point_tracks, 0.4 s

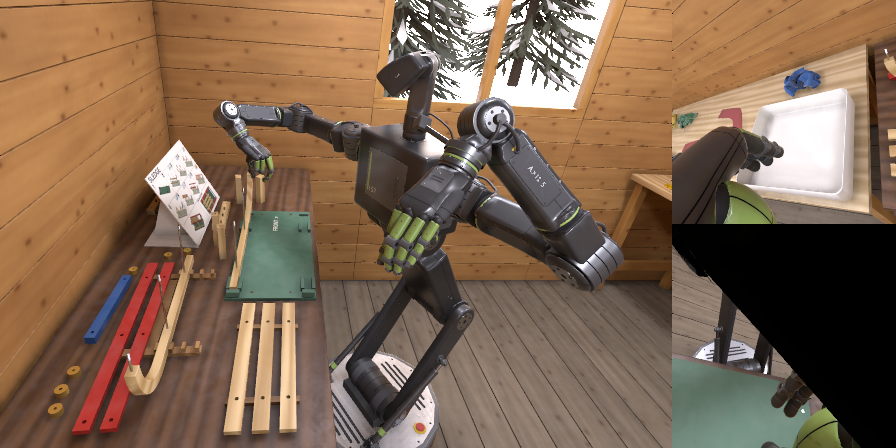R -257 -161 1370, -7 87 48, 94 22 -26, 30, tips 16 25 124, 24 70 125, 7 69 125, -10 40 66, -21 39 60. L 119 39 651, -8 88 47, 76 -25 60, 96, tips 15 12 123, 21 -106 124, 4 -106 125, -13 -107 122, -28 -104 102. Base. Camera 831, 7 -87 -48
0: (257.6, 140.2, 1.313)
1: (251.7, 173.6, 1.377)
2: (265.1, 176.4, 1.364)
3: (0.016, 0.025, 0.124)
4: (0.024, 0.070, 0.125)
5: (0.007, 0.069, 0.125)
6: (-0.010, 0.040, 0.066)
7: (-0.021, 0.039, 0.060)
10: (423.3, 177.7, 0.595)
11: (431.8, 237.7, 0.686)
12: (384.6, 258.9, 0.616)
13: (0.015, 0.012, 0.123)
14: (0.021, -0.106, 0.124)
15: (0.004, -0.106, 0.125)
16: (-0.013, -0.107, 0.122)
17: (-0.028, -0.104, 0.102)
base: (0.000, 0.000, 0.000)

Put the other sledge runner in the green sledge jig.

0: (257.0, 140.6, 1.307)
1: (251.1, 174.0, 1.372)
2: (264.6, 176.8, 1.359)
3: (0.015, 0.025, 0.124)
5: (0.007, 0.070, 0.125)
7: (-0.021, 0.039, 0.059)
10: (422.9, 181.4, 0.590)
11: (431.5, 240.9, 0.682)
12: (384.0, 262.9, 0.613)
